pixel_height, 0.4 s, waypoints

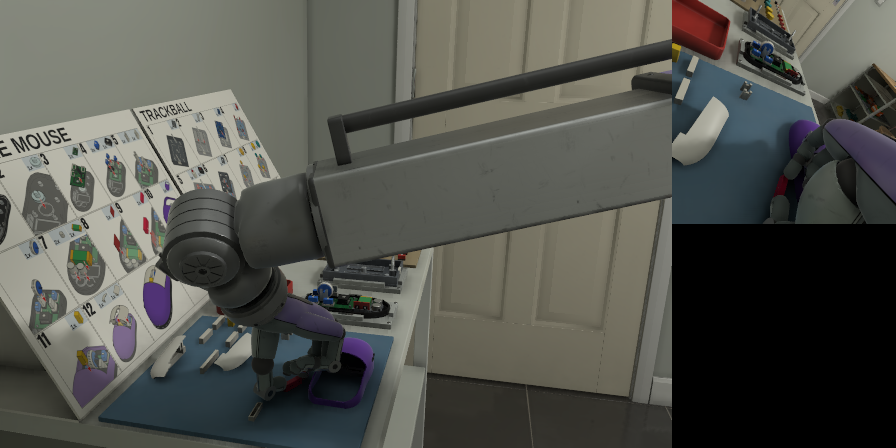R -44 365 593, 0 100 0, 69 0 72, 4, tips 18 30 104, 18 64 105, 7 34 83, -8 31 75, -17 31 66. Base. Camera 371, 0 29 96, 100 -1 0

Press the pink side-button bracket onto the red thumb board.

R294373023500491500496t500506499i501494498m500498493r500498494l501499494 B500500500
